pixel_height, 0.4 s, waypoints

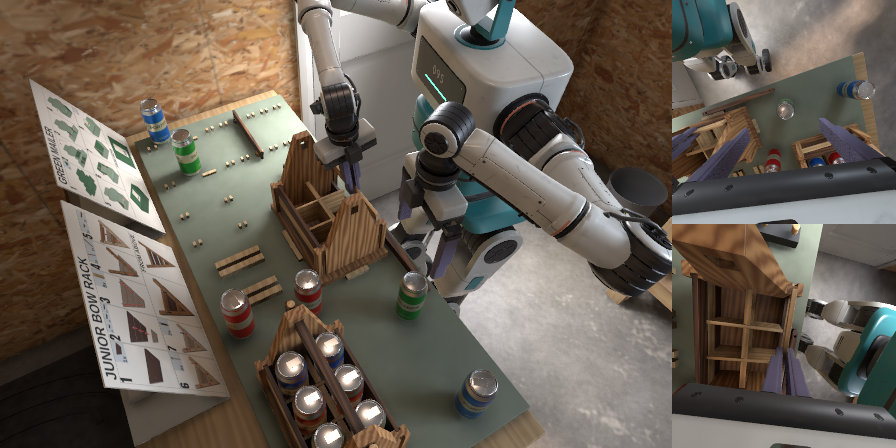R 41 826 776, 14 99 6, 85 -15 50, 7. L 155 691 513, 0 100 0, 32 0 -95, 128. Base. Camera 967, 0 78 62, 100 0 0

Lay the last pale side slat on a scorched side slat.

R352186138495501512493 L419240276 B500500500
